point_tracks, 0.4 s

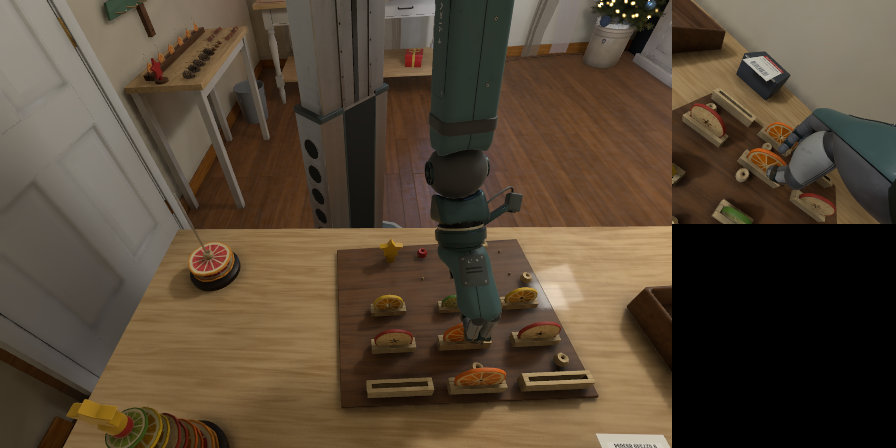R 203 151 510, 14 69 71, 1 72 -70, 13, tips 15 27 124, 15 67 125, 6 43 74. Base. Camera 564, -7 -70 -71
0: (482.9, 277.1, 0.425)
1: (466.1, 313.1, 0.522)
2: (472.3, 333.0, 0.499)
3: (0.015, 0.027, 0.124)
4: (0.015, 0.067, 0.125)
5: (0.006, 0.043, 0.074)
base: (0.000, 0.000, 0.000)

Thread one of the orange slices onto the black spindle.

0: (482.2, 280.0, 0.430)
1: (466.7, 318.8, 0.522)
2: (470.6, 331.4, 0.508)
3: (0.015, 0.035, 0.124)
4: (0.016, 0.057, 0.126)
